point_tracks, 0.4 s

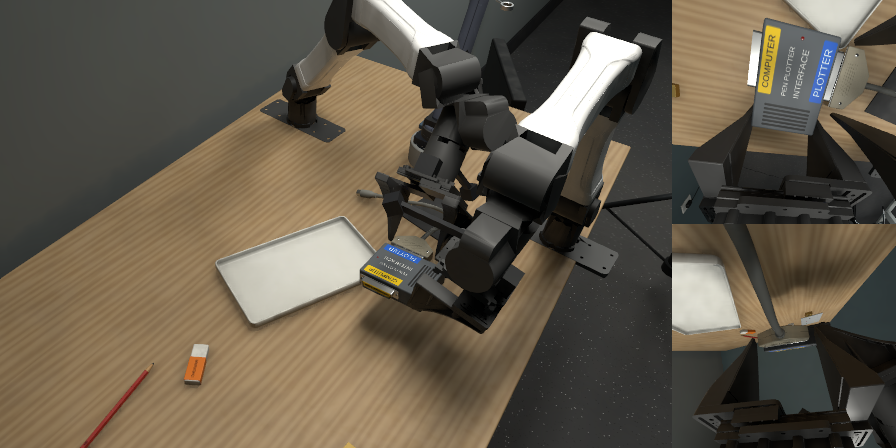R 118 28 883, -41 91 -3, 82 36 -45, 75. L 124 86 823, -22 63 74, 58 -53 62, 70. Camera 724, 4 -74 -67
0: (447.8, 168.5, 0.886)
1: (387.2, 230.6, 0.905)
2: (443.7, 254.5, 0.862)
10: (458.0, 230.9, 0.734)
11: (440.6, 266.6, 0.851)
12: (409.0, 305.1, 0.795)

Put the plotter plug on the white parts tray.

0: (445.4, 173.4, 0.887)
1: (384.8, 235.3, 0.905)
2: (441.1, 259.5, 0.862)
10: (458.0, 231.1, 0.734)
11: (439.0, 268.7, 0.848)
12: (410.9, 302.9, 0.798)
